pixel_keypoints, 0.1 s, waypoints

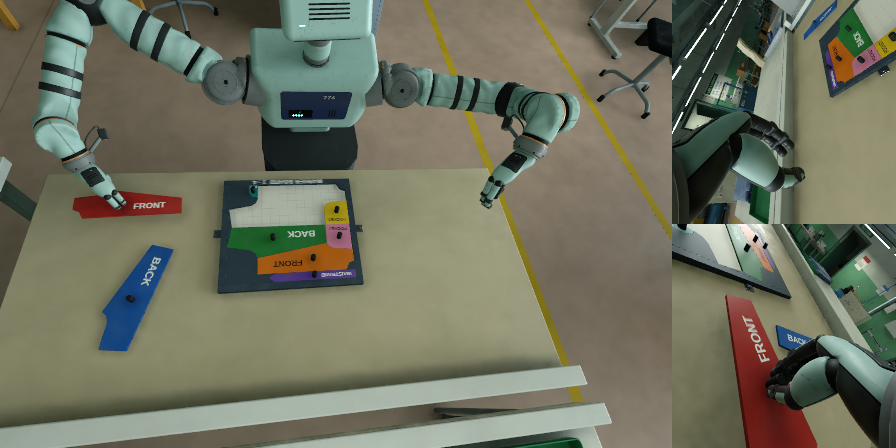R -562 -58 875, -11 47 88, 64 71 -30, 5, tips 13 29 104, 20 49 106, 5 45 105. L 353 -57 767, 2 69 73, 74 -49 45, 24, tips 13 -21 104, 20 -58 106, 6 -58 105. Base. Camera 1692, 11 -47 -88

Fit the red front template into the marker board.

R266427470288466472292472476t501511496i499493497m500496498 L673395501660453502648469498t500500500i500500500m500500500 B500500501
